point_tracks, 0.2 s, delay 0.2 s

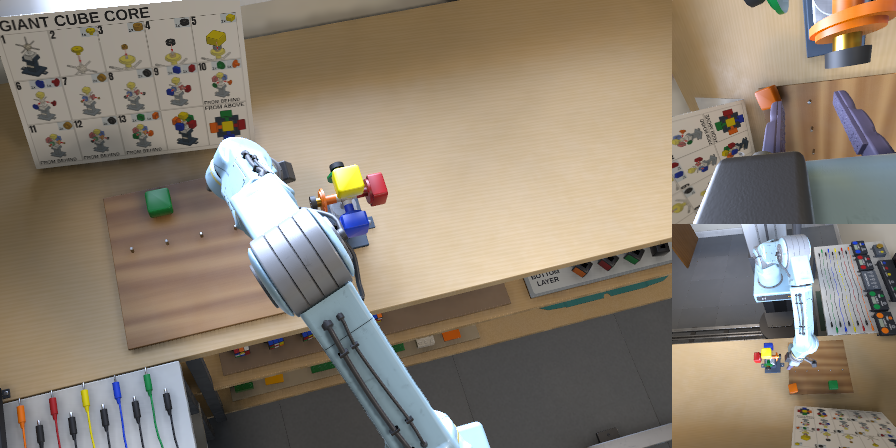R -92 -70 1324, 27 5 96, 28 95 -13, 49. Base. Camera 1336, 6 -40 -92
0: (256.0, 175.0, 1.209)
1: (276.4, 163.6, 1.329)
2: (287.2, 201.3, 1.320)
base: (0.000, 0.000, 0.000)

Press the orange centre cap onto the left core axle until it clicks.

0: (255.4, 136.9, 1.280)
1: (259.0, 144.8, 1.405)
2: (272.9, 177.4, 1.387)
